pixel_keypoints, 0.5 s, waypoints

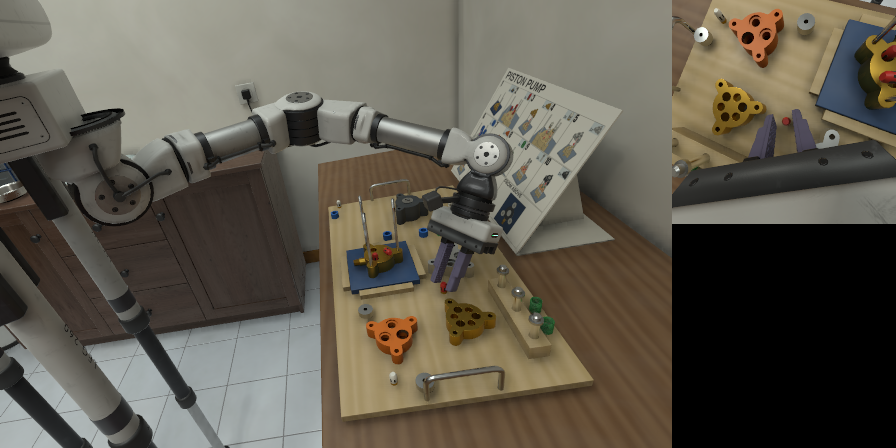R 192 99 665, -26 94 23, -57 -34 74, 24. Base. Camera 504, -17 -84 -52

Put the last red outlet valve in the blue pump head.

R642492541618589502599572502 B500500500
